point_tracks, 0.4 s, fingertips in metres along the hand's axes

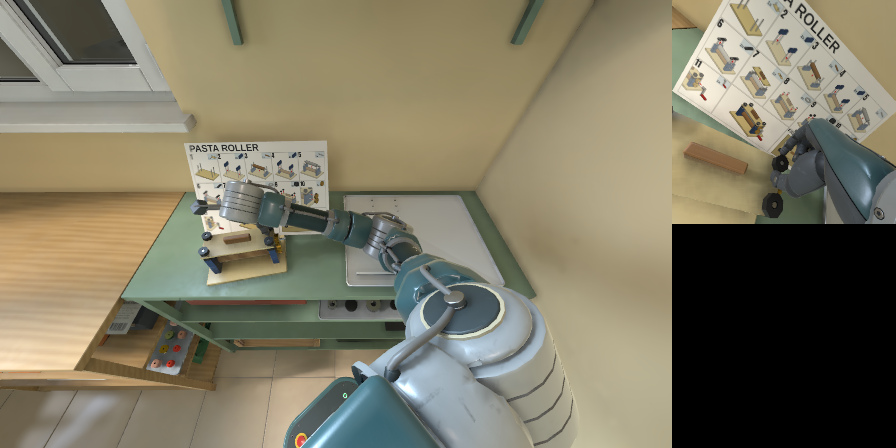R -196 4 645, 1 64 77, -4 -77 64, 14, tips 15 27 125, 15 68 125, 6 43 74, -10 40 66, -22 39 59. Base. Head -39 50. Camera 619, 0 -64 -77
0: (255.0, 193.7, 0.552)
1: (266.2, 229.1, 0.634)
2: (268.0, 220.0, 0.656)
3 thumb: (0.015, 0.027, 0.125)
4 index: (0.015, 0.068, 0.125)
5 middle: (0.006, 0.043, 0.074)
6 ring: (-0.010, 0.040, 0.066)
7 little: (-0.022, 0.039, 0.059)
base: (0.000, 0.000, 0.000)
head: (-0.680, 0.874)

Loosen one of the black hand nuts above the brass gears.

0: (254.8, 194.1, 0.552)
1: (266.2, 227.4, 0.639)
2: (267.7, 222.0, 0.651)
3 thumb: (0.015, 0.029, 0.125)
4 index: (0.015, 0.064, 0.125)
5 middle: (0.007, 0.043, 0.074)
